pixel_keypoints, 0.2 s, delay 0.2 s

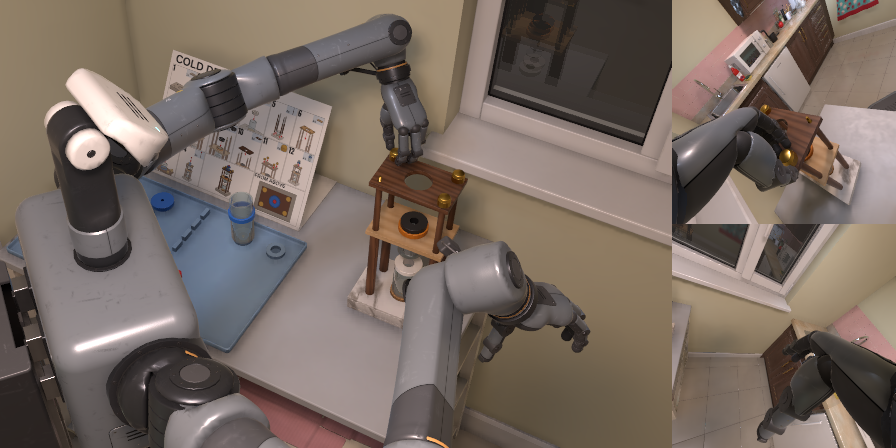R 254 155 1220, -3 69 72, 92 -27 30, 96, tips 17 -13 122, 29 106 123, 6 107 125, -18 107 121. L 116 -140 1742, -4 69 72, -49 -64 58, 28, tips 17 -25 124, 26 -69 124, 6 -69 125, -13 -40 66. Base. Camera 2315, 3 -69 -72

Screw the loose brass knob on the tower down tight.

R704584500649690500722650500 L563316500546385494570393505t500500500i500500500m500500500r500500500 B500500500
